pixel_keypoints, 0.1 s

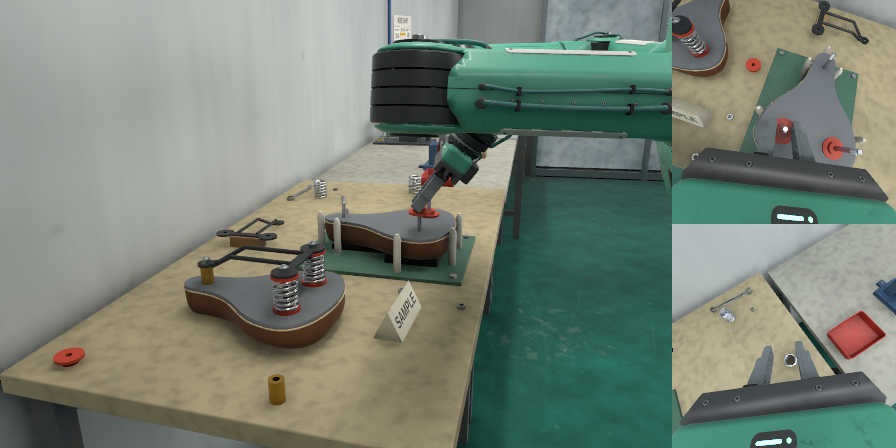R 214 -268 1531, -45 61 65, 68 -25 69, 32. L 151 -40 1045, -56 75 35, 18 -30 94, 22. Base. Camera 414, -3 -95 -31

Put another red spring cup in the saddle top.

R604297500 L623404506582479496581484516 B500500500
